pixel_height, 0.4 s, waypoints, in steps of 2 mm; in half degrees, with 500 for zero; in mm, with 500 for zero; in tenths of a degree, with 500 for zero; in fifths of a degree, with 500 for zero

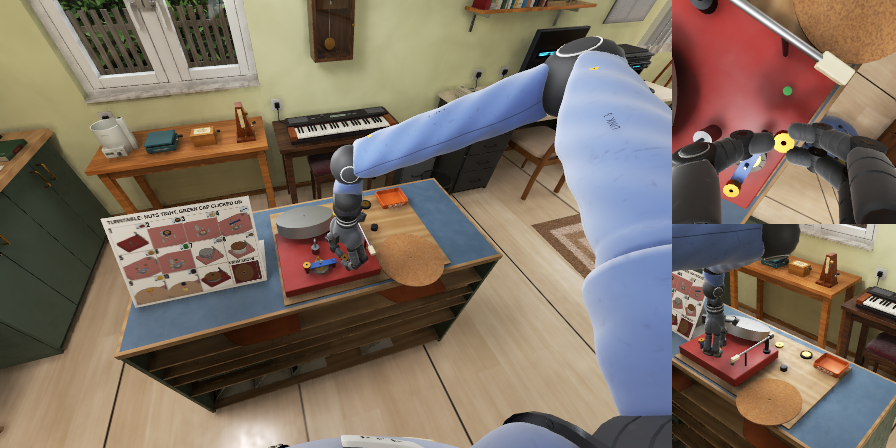R 26 713 527, -1 100 1, 70 1 -72, 12, tips 0 -22 158, 15 14 160, -15 13 160. Base. Head -7 46. Camera 1680, 0 72 69, 100 0 0

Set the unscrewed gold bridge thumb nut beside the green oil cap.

R346266464499554499488t500507497i500494497m500494497 B500500500
